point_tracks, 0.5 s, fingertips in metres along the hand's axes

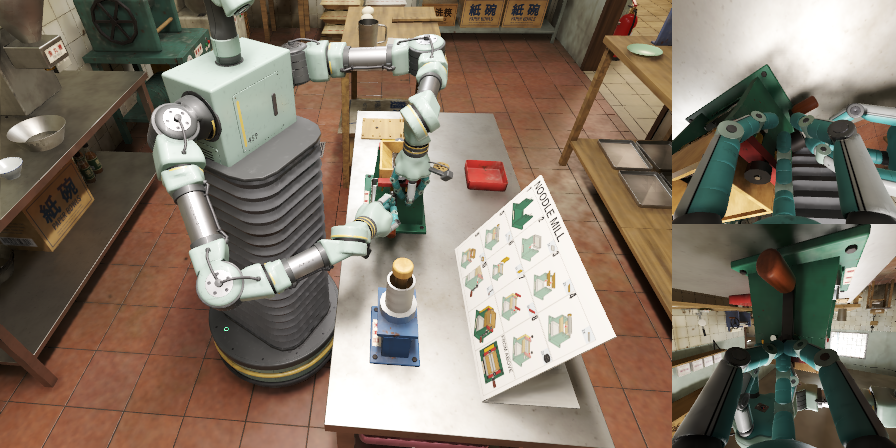R 143 -45 1092, 49 -35 80, -68 -72 10, 0, tips 0 -8 146, 6 4 147, -7 3 147. L 190 -72 1095, 2 69 73, -10 73 -68, 17, tips 0 17 146, 14 -8 146, -14 -8 147. Base. Camera 853, -3 -72 -69
0: (370.2, 221.9, 0.995)
1: (391.9, 208.7, 1.091)
2: (386.6, 203.2, 1.092)
3 thumb: (0.000, -0.008, 0.146)
4 index: (0.006, 0.004, 0.147)
5 middle: (-0.007, 0.003, 0.147)
10: (412.7, 159.6, 1.007)
11: (407.3, 200.7, 1.082)
12: (407.1, 191.2, 1.107)
13 thumb: (0.000, 0.017, 0.146)
14 index: (0.014, -0.008, 0.146)
15 middle: (-0.014, -0.008, 0.147)
base: (0.000, 0.000, 0.000)

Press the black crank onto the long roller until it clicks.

0: (370.1, 221.8, 0.996)
1: (391.8, 208.6, 1.091)
2: (386.5, 203.1, 1.093)
3 thumb: (0.000, -0.005, 0.145)
4 index: (0.000, 0.001, 0.144)
5 middle: (-0.003, 0.000, 0.144)
10: (404.8, 140.6, 0.972)
11: (399.8, 184.5, 1.047)
12: (399.7, 174.8, 1.072)
14 index: (0.015, -0.009, 0.146)
15 middle: (-0.015, -0.008, 0.147)
